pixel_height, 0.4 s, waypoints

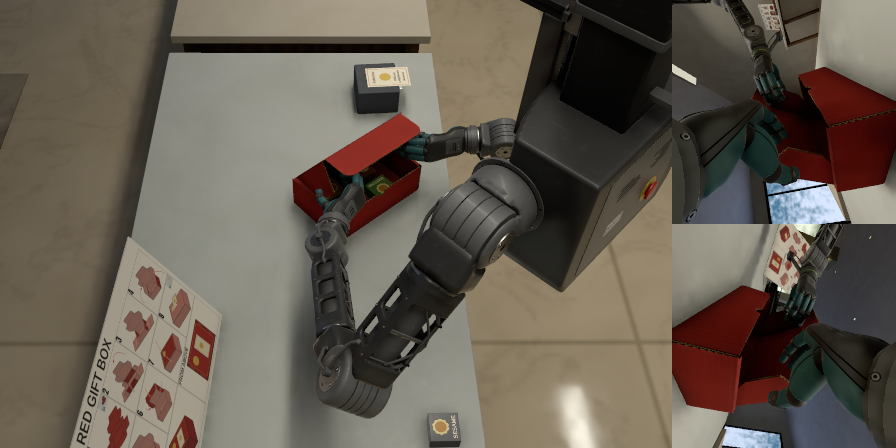R 172 1267 1302, -76 25 60, -64 -20 -74, 47, tips 16 13 124, 22 76 126, 2 74 126, -12 79 122. L 3 1265 1159, -42 26 87, -86 19 -47, 48, tips 15 -14 124, 21 -77 126, 4 -76 126, -12 -78 122. Base. Camera 1416, 1 77 64, 100 -1 0

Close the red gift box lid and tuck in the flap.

R430139152481506491514t500495500i499508500m502510499r500507499 L325200162489490482513t500505500i500493500m500491499r500493499 B500500500
